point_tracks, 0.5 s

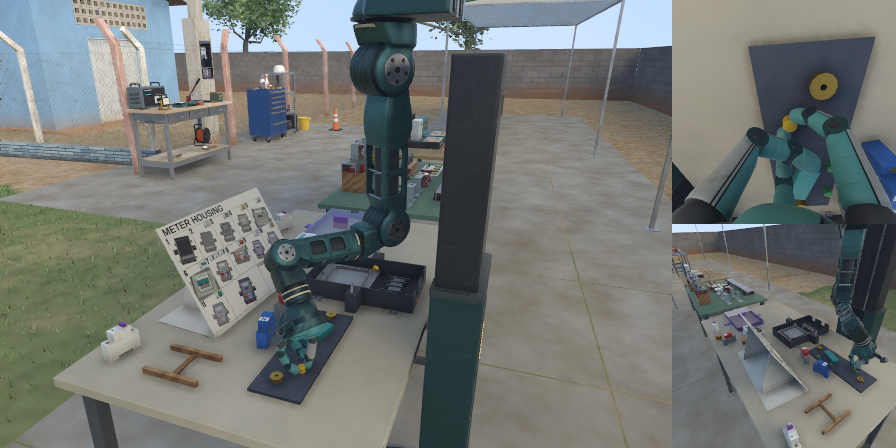R -70 307 981, 1 94 34, -59 -27 76, 26, tips 0 29 106, 15 8 154, -15 8 153. Base. Camera 646, 0 -94 -34
0: (300.6, 317.2, 0.940)
1: (308.1, 371.3, 0.964)
2: (296.8, 360.5, 0.999)
3: (0.000, 0.029, 0.106)
4: (0.015, 0.008, 0.154)
5: (-0.015, 0.008, 0.153)
base: (0.000, 0.000, 0.000)

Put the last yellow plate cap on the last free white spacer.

0: (299.2, 302.9, 0.934)
1: (304.7, 356.1, 0.963)
2: (297.4, 348.9, 0.987)
3: (0.000, 0.029, 0.105)
4: (0.004, 0.003, 0.148)
5: (-0.005, 0.002, 0.148)
